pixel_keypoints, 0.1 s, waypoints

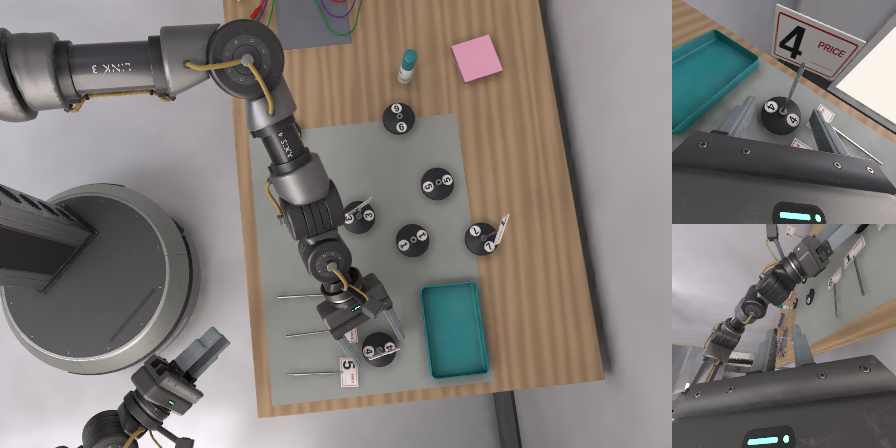R -184 178 886, 70 -68 20, 25 51 82, 22. L 70 208 988, 42 78 46, -86 51 -8, 76. Camera 1037, 0 -15 -99

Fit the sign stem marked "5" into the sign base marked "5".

R320758499373664499386678499 L502606475510703481556653484
